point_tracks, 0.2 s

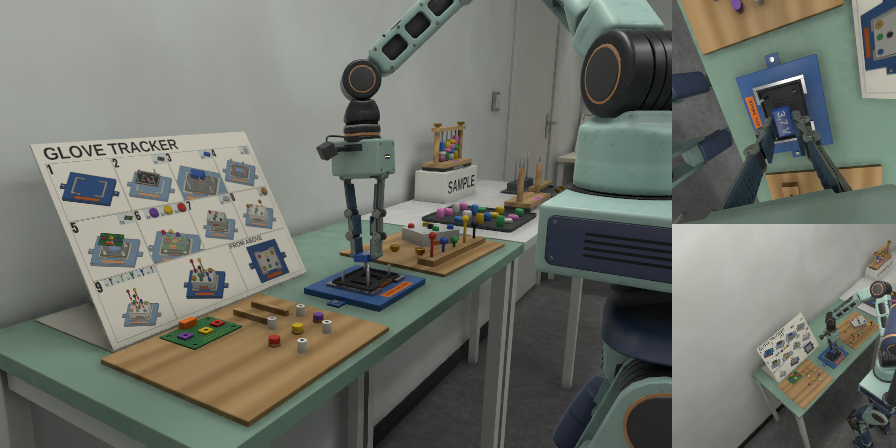R 53 37 983, 4 99 11, -83 -3 56, 27. Base. Camera 1147, 1 -98 -22
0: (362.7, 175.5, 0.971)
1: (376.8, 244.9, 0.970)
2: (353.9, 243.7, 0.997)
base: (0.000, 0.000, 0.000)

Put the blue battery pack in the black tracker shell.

0: (362.6, 187.4, 0.976)
1: (373.7, 256.3, 0.979)
2: (356.4, 255.1, 0.999)
